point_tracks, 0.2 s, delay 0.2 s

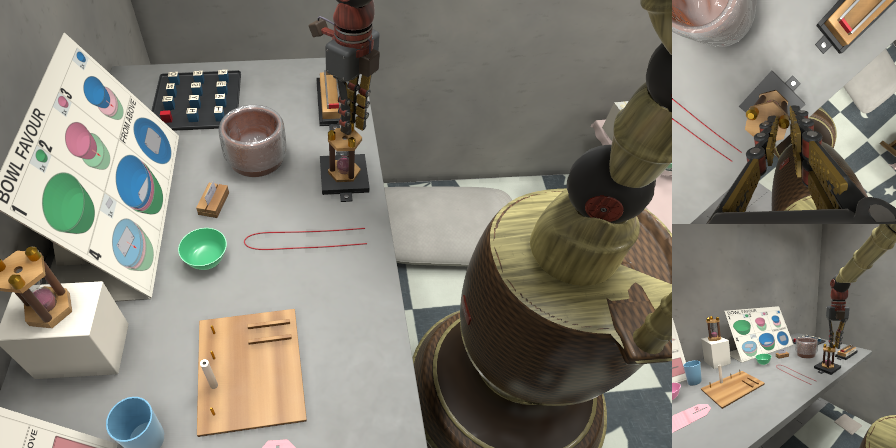R 29 -198 1035, 0 64 77, 63 -60 49, 16. Camera 801, 0 -64 -77
0: (351.2, 66.4, 0.943)
1: (344.0, 124.9, 1.026)
2: (355.8, 115.3, 1.044)

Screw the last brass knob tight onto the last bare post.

0: (351.4, 66.8, 0.943)
1: (345.4, 124.2, 1.029)
2: (354.5, 116.7, 1.043)
